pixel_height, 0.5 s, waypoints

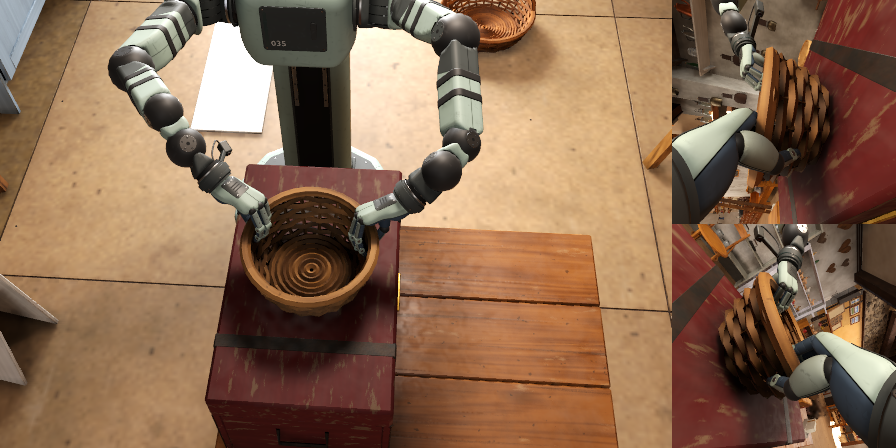R -168 1180 787, 21 92 -34, 83 -35 -43, 3, tips 13 27 104, 19 41 104, 3 44 105, -11 47 102. L 23 1197 760, -22 88 -43, 97 25 2, 2, tips 14 -30 103, 17 -45 105, 4 -44 105, -11 -42 103. Camera 1521, -2 83 56, 100 2 0

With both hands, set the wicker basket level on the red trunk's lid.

R259228345500500500505t500497500i501503500m499503500r501503500 L364243328500500500504t499503500i500497500m500497500r499496501
